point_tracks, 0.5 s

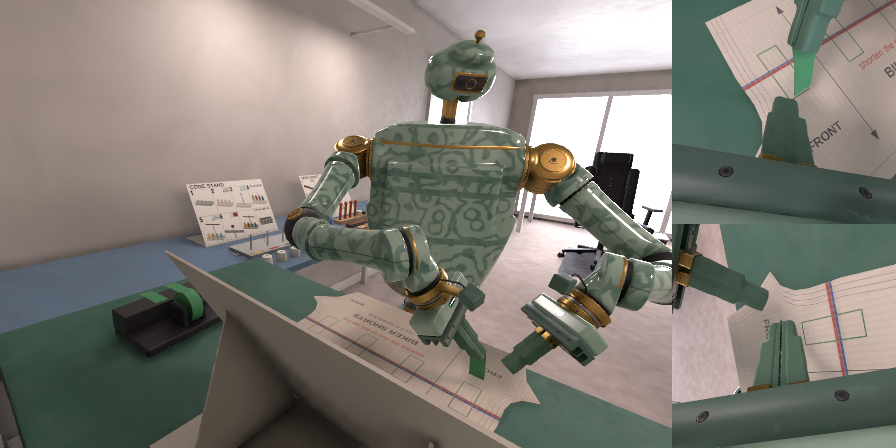R 225 203 525, 61 77 19, -58 60 -55, 0. L 287 227 531, -74 66 11, -8 -25 96, 0. Base. Camera 404, 5 -97 -25
0: (433.3, 295.0, 0.502)
1: (476.8, 344.2, 0.531)
2: (472.5, 354.3, 0.520)
10: (572.2, 315.8, 0.518)
11: (508.0, 358.3, 0.541)
12: (515.4, 366.4, 0.522)
base: (0.000, 0.000, 0.000)

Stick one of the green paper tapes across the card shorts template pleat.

0: (431.5, 300.5, 0.503)
1: (474.3, 349.4, 0.532)
2: (469.8, 359.5, 0.521)
10: (572.1, 315.7, 0.518)
11: (507.8, 358.1, 0.541)
12: (515.3, 366.4, 0.521)
